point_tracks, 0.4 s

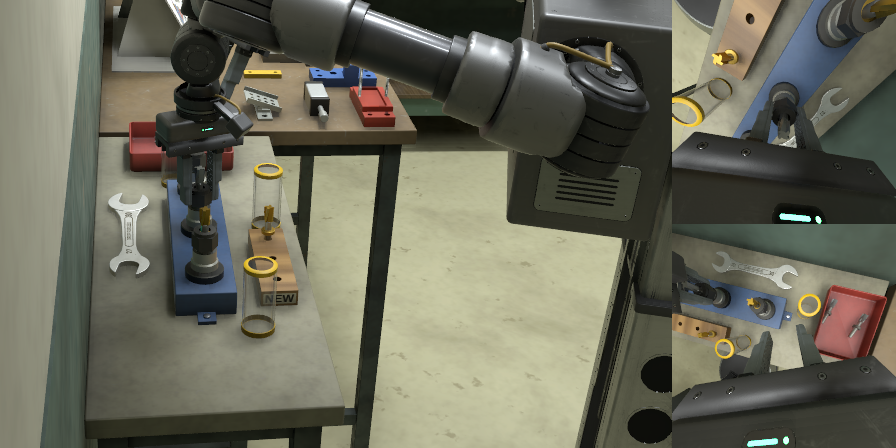R -180 -210 1625, -41 89 20, -59 -43 68, 34. L -191 -44 1492, -7 87 48, -86 20 -48, 29. Base. Camera 786, 7 -87 -48
0: (247.6, 12.2, 1.600)
1: (226.3, 91.6, 1.606)
2: (207.9, 79.5, 1.643)
10: (199.0, 112.2, 1.434)
11: (182.1, 194.6, 1.480)
12: (214.4, 188.3, 1.504)
base: (0.000, 0.000, 0.000)

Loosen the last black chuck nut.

0: (247.5, 12.1, 1.601)
1: (226.2, 91.4, 1.606)
2: (207.8, 79.4, 1.643)
10: (199.0, 112.3, 1.434)
11: (183.3, 199.2, 1.469)
12: (212.7, 184.1, 1.515)
